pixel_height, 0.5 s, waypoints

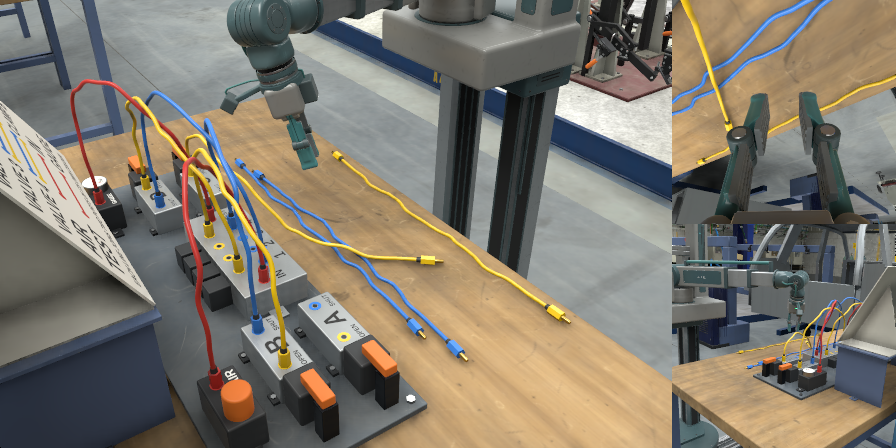R -59 499 958, 27 96 -1, 3 0 100, 25. Camera 633, -2 55 83, 100 3 0

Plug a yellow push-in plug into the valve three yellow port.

R403218080499510480500
